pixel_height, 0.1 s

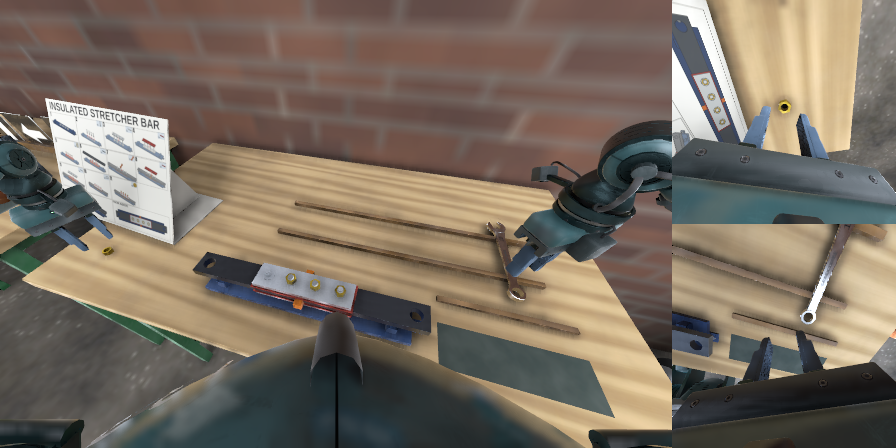R 330 331 220, 0 100 0, 97 0 25, 34. L -575 408 345, 0 100 0, -64 0 -77, 38. Base. Head 0 46. Camera 458, 0 72 70, 100 0 0

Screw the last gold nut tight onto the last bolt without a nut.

R524264127 L100244028500501500500 B500500500
